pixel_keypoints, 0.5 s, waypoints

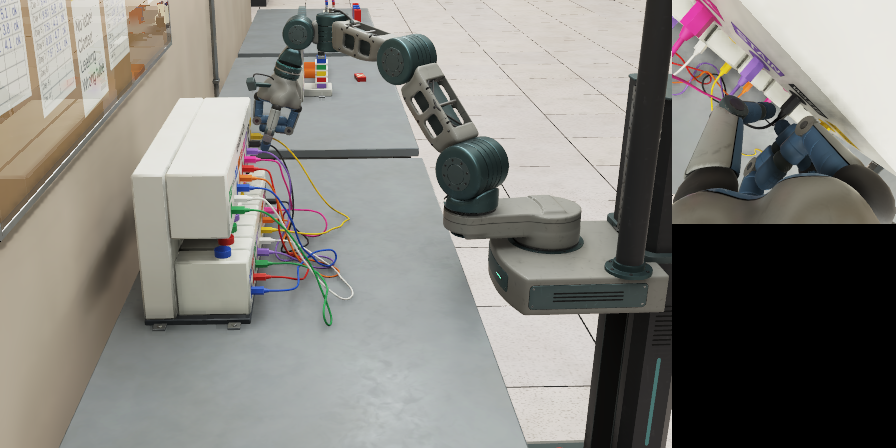R -161 -193 2040, -30 89 35, 0 -37 93, 5, tips 0 -28 157, -23 0 93, 0 -4 147, 16 0 121. Base. Camera 789, -1 -93 -37

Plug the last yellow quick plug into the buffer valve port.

R445304501430378502431374499t500500500i499500505m500500500r508500484 B500500500
